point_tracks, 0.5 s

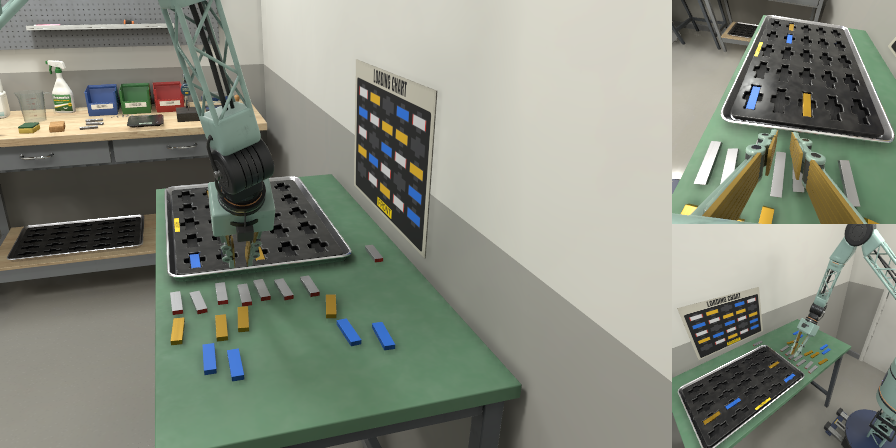R -215 72 1285, -15 52 84, 96 -11 24, 26. Base. Camera 651, 0 -92 -39
0: (239.9, 227.5, 1.185)
1: (229.0, 256.4, 1.280)
2: (249.5, 253.9, 1.291)
base: (0.000, 0.000, 0.000)

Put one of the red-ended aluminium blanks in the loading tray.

0: (244.1, 248.8, 1.158)
1: (232.4, 277.5, 1.251)
2: (253.3, 274.9, 1.263)
